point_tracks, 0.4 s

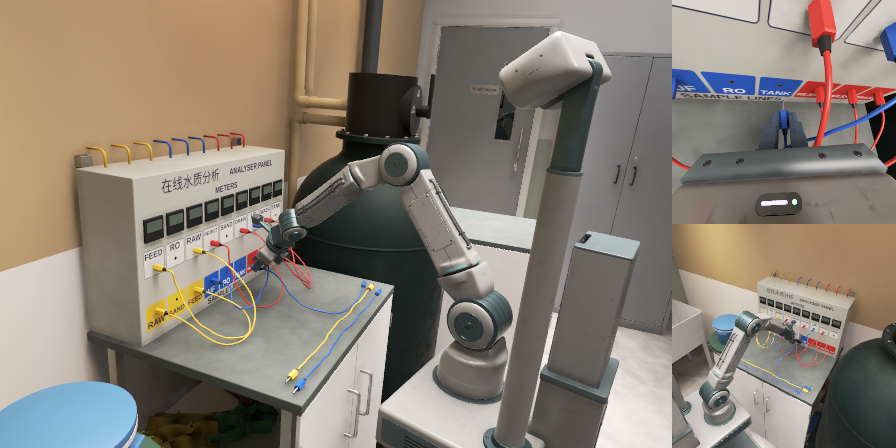R -235 124 1384, -53 55 65, 38 -53 76, 14. Base. Camera 605, 7 -96 -28
0: (274.6, 243.8, 1.306)
1: (253.7, 267.8, 1.371)
2: (259.5, 261.1, 1.397)
base: (0.000, 0.000, 0.000)

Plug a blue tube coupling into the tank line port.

0: (268.8, 243.1, 1.310)
1: (249.7, 265.7, 1.381)
2: (253.2, 261.8, 1.396)
